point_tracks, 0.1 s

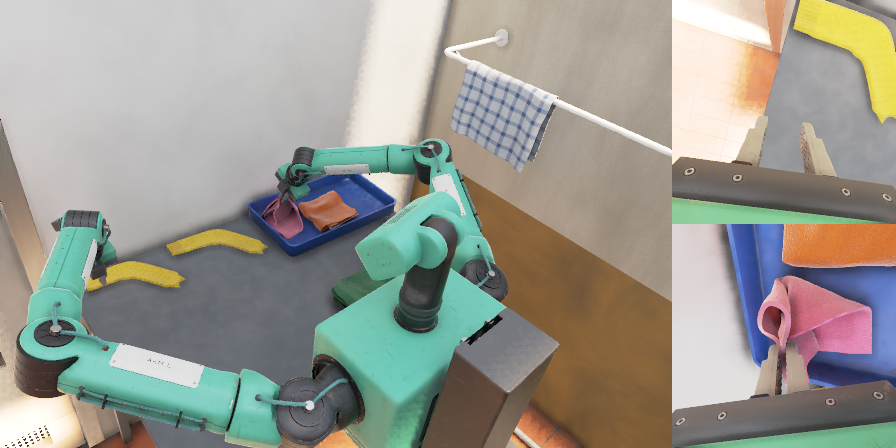R -169 -85 1708, -37 45 81, 58 80 -17, 6. L -582 145 1275, -23 67 71, 70 -40 60, 36. Base. Camera 1100, 9 -79 -61
0: (294.0, 177.2, 1.610)
1: (280.1, 193.2, 1.710)
2: (284.7, 199.7, 1.706)
10: (86.8, 252.2, 1.189)
11: (103.2, 278.1, 1.291)
12: (80.5, 289.1, 1.258)
base: (0.000, 0.000, 0.000)

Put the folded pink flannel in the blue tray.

0: (296.7, 180.7, 1.610)
1: (283.0, 197.4, 1.709)
2: (286.6, 202.2, 1.705)
10: (86.9, 252.1, 1.189)
11: (103.3, 278.0, 1.291)
12: (80.6, 289.0, 1.258)
